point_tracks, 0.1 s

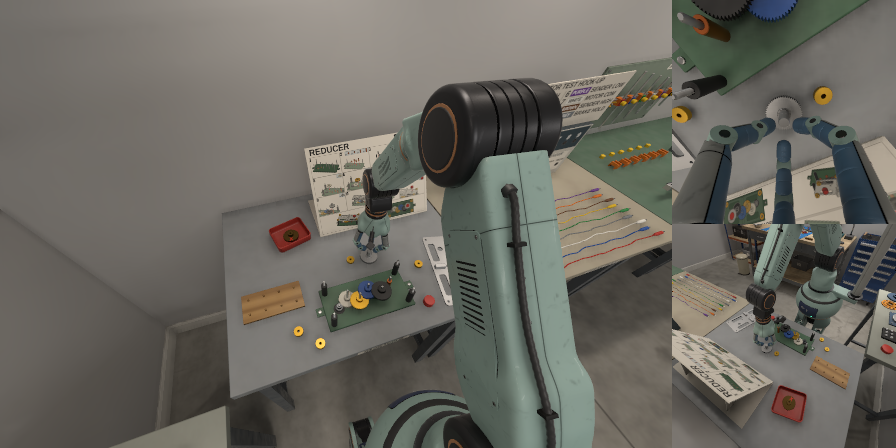R 108 67 805, 0 66 75, -74 -50 44, 23, tips 0 -20 147, 17 10 147, -17 10 146. Base. Camera 715, 0 -65 -76
0: (373.7, 218.7, 0.715)
1: (375.1, 248.2, 0.796)
2: (364.0, 240.8, 0.815)
3: (0.000, -0.020, 0.147)
4: (0.017, 0.010, 0.147)
5: (-0.017, 0.010, 0.146)
base: (0.000, 0.000, 0.000)

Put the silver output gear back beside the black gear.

0: (373.5, 220.4, 0.719)
1: (374.9, 249.6, 0.800)
2: (363.9, 242.2, 0.819)
5: (-0.017, 0.010, 0.147)
